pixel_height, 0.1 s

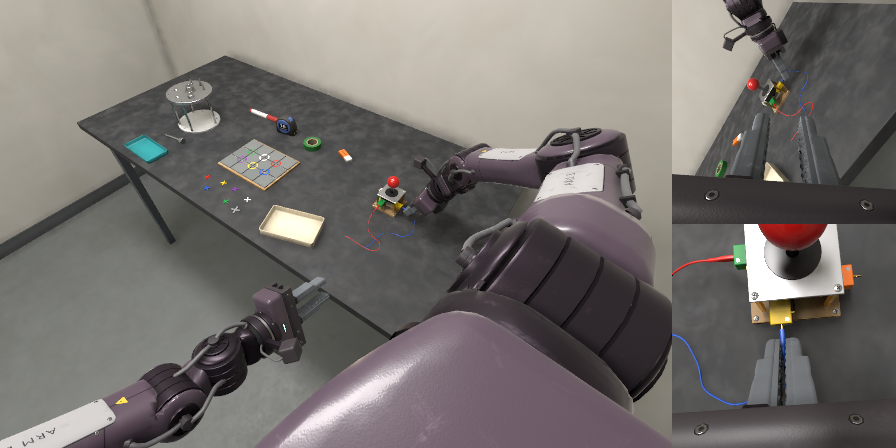R 208 705 656, -38 87 30, 61 -1 80, 3. L -31 553 313, 65 26 71, 20 85 -49, 22. Camera 736, 0 76 65, 100 0 0

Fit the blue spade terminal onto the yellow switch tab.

R404207033502500502497 L318289183500500500500
